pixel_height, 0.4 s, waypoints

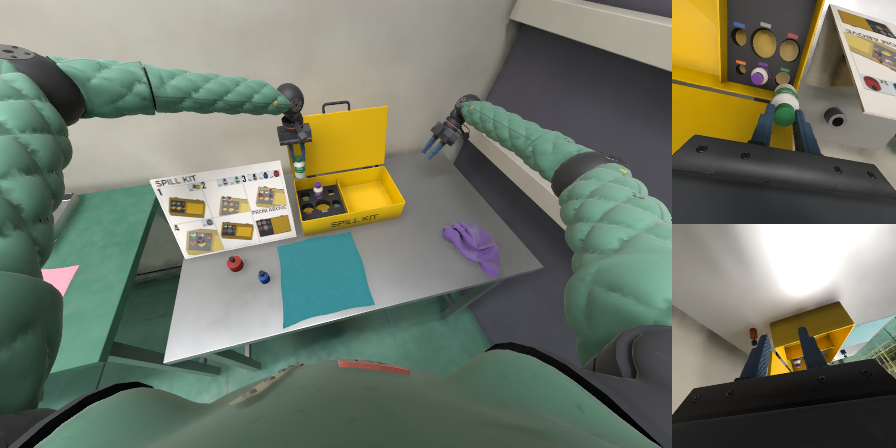R 394 583 832, -51 84 -20, 22 -10 -97, 40. L -143 518 711, 0 100 0, -97 0 -24, 26. Base. Head -5 52. Camera 752, 0 79 61, 100 0 0

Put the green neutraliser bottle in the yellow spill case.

R426152169500500500500 L302176140500500500494 B500500500
